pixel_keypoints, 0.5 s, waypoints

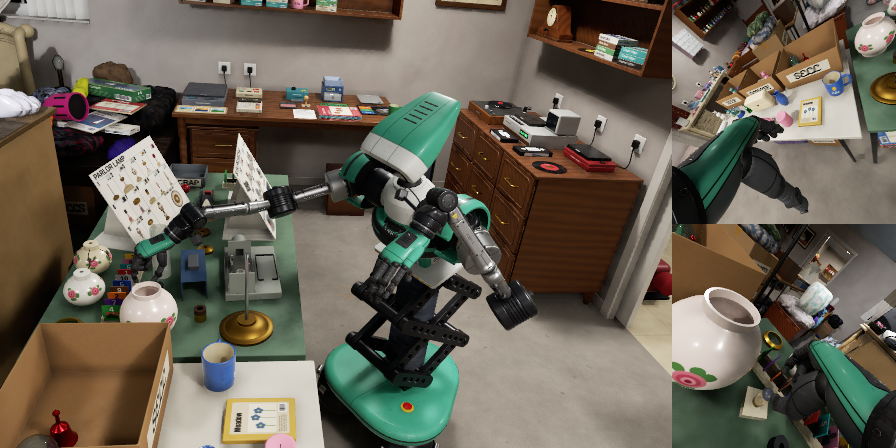R -537 154 1478, -30 90 33, -80 -4 -60, 20, tips 15 23 124, 16 72 125, 6 43 75, -10 40 66, -21 39 60. L 121 136 1176, -9 88 46, 78 -23 58, 96, tips 15 12 123, 21 -106 124, 4 -106 125, -13 -107 122, -28 -104 102. Base. Camera 1701, 8 -88 -46

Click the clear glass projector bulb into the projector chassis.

R320544517317598514307599517t500500500i500500500m500500500r499500500l500500500 L560520500 B500500500
